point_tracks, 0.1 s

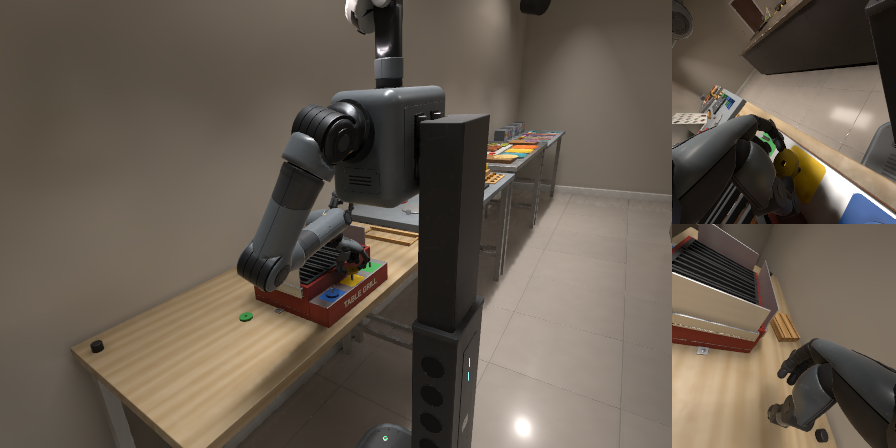R 32 -52 1601, 6 94 33, -95 16 -28, 39, tips 16 19 124, 26 74 125, 6 75 125, -13 40 67. L 50 154 1221, 0 91 42, -85 22 -48, 21, tips 17 -20 108, 26 -71 109, 6 -44 65, -13 -41 58. Base. Camera 656, -6 -94 -33
0: (341.0, 183.6, 1.562)
1: (349.0, 209.9, 1.610)
2: (336.1, 212.0, 1.593)
3: (0.016, 0.019, 0.124)
4: (0.026, 0.074, 0.125)
5: (0.006, 0.075, 0.125)
6: (-0.013, 0.040, 0.067)
10: (351.1, 237.4, 1.171)
11: (345.0, 271.9, 1.212)
12: (355.4, 268.4, 1.231)
13: (0.017, -0.020, 0.108)
14: (0.026, -0.071, 0.109)
15: (0.006, -0.044, 0.065)
16: (-0.013, -0.041, 0.058)
base: (0.000, 0.000, 0.000)

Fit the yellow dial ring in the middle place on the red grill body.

0: (341.0, 183.6, 1.562)
1: (349.1, 209.9, 1.610)
2: (336.0, 212.0, 1.593)
10: (351.1, 237.7, 1.171)
11: (347.2, 271.6, 1.215)
12: (353.8, 269.4, 1.227)
13: (0.018, -0.023, 0.106)
14: (0.026, -0.068, 0.108)
16: (-0.013, -0.042, 0.058)
